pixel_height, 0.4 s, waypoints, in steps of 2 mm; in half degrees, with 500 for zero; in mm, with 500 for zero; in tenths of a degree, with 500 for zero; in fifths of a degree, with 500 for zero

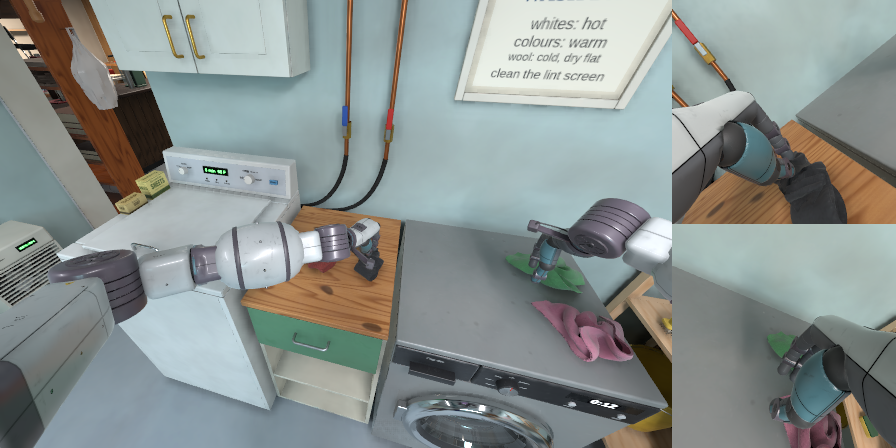R 529 512 474, -1 100 -1, 55 1 83, 36, tips 21 30 153, 30 86 154, 6 86 154. L 111 578 630, 21 92 33, -49 39 -78, 0, tips 22 -48 154, 29 -68 156, 4 -62 155. Base. Head 9 37. Camera 1520, 0 61 80, 100 0 0

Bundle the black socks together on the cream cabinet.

R536269504500500500501t500500500i500501500m500501500 L367255462510505493500t503469487i500520492m502510495 B499500500
